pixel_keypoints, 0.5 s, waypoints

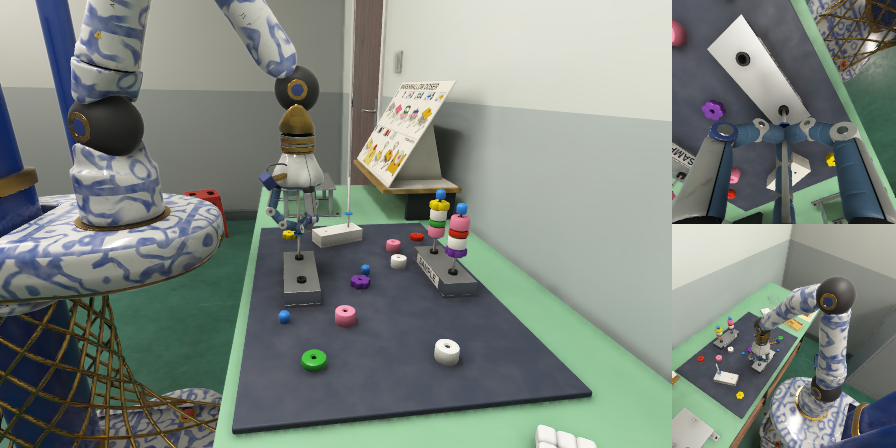R -70 12 699, -2 94 35, -54 -31 78, 0, tips 0 -7 132, 7 4 132, -7 4 132. Base. Camera 353, 2 -94 -35

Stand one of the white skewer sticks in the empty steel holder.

R461429508466524504460518511t500508493i489493490m512494490 B500500500
